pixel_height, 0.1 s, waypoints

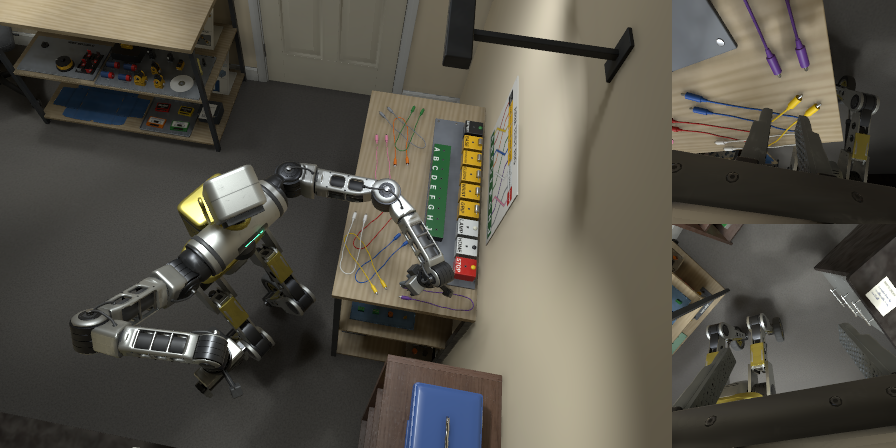R -238 1299 305, 0 100 0, -65 0 -76, 110. L 269 1530 661, -32 90 29, -68 0 -73, 26. Base. Camera 1634, 2 87 49, 100 -3 0

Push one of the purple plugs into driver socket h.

R226373335 L410278082503461504500 B500500500
